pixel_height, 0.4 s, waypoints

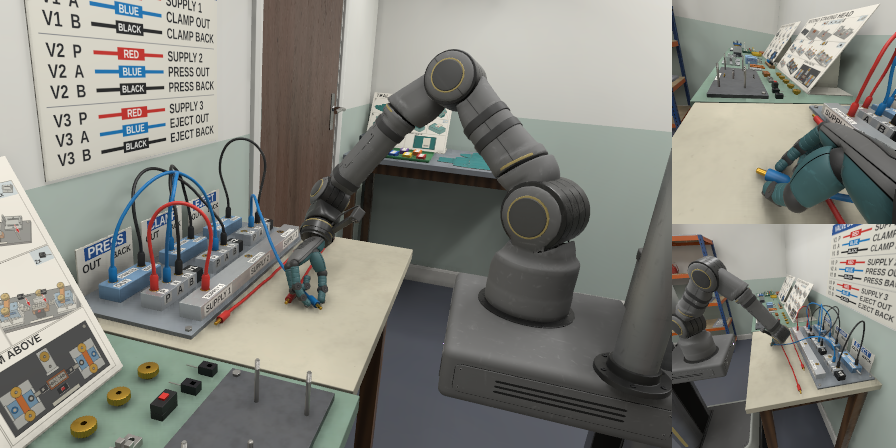R -12 390 764, 32 81 -49, -81 -4 -59, 8, tips 14 24 104, 13 53 105, 5 37 61. Base. Camera 402, 2 31 95, 100 -7 0

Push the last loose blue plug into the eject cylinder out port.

R307286027501501500502t499499501i500502500m500500499 B500500500
